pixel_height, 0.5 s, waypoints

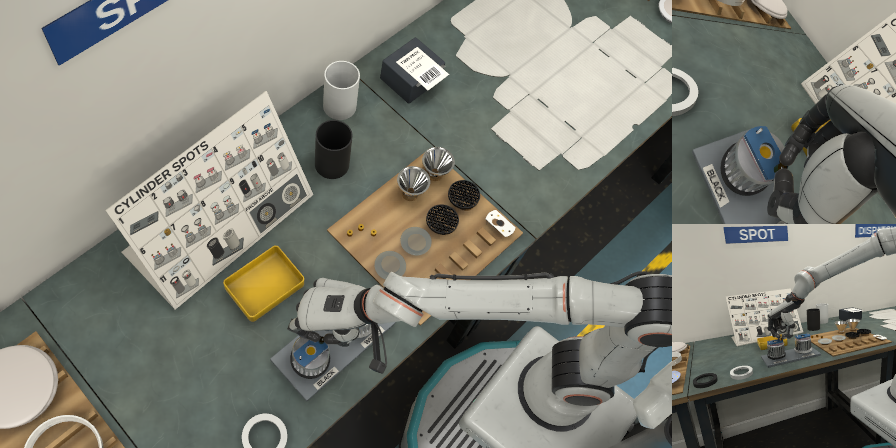R 33 1479 477, -1 100 -1, -97 0 24, 0, tips 23 52 154, 26 79 156, 9 64 89, -15 61 79, -31 59 72. Base. Camera 1566, 4 89 45, 100 -4 0

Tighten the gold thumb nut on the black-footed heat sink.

R321339087500559500501t502507498i501493497m500499500r500500500l501500500 B500500500
